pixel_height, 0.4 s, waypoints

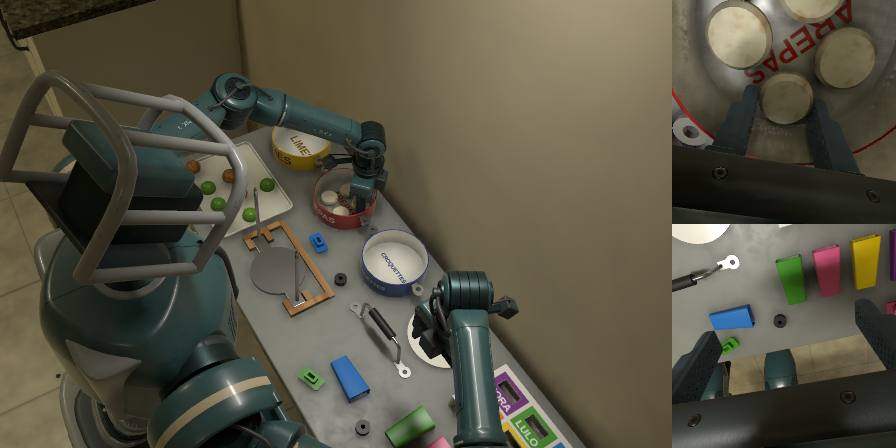R 206 968 461, 1 100 0, 50 0 -87, 110. L 112 1187 957, 0 100 0, 29 0 96, 41. Base. Camera 1214, 3 80 60, 100 -4 0

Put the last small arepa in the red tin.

L362203026500500500510 B500500500
